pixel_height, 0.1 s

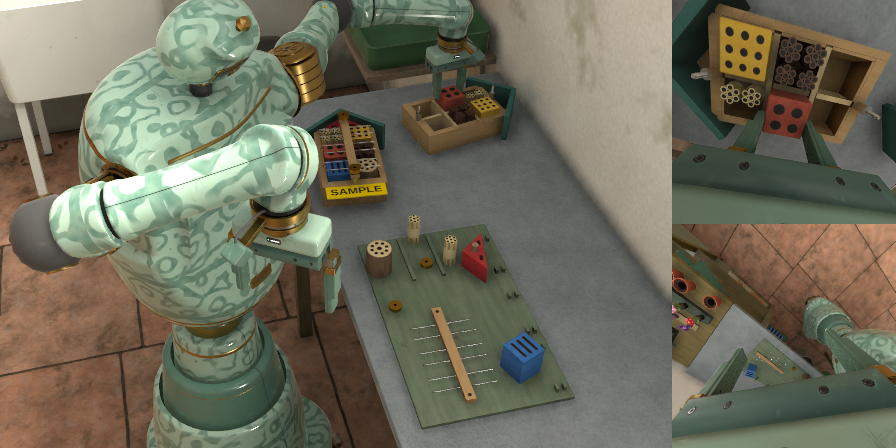R -78 806 773, 0 100 0, -94 -1 35, 110. L 248 1177 1784, 0 100 0, -92 0 -40, 51. Base. Camera 1262, -1 67 74, 100 2 0

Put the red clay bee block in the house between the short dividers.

R285289456 L447092079500500500494 B500500500
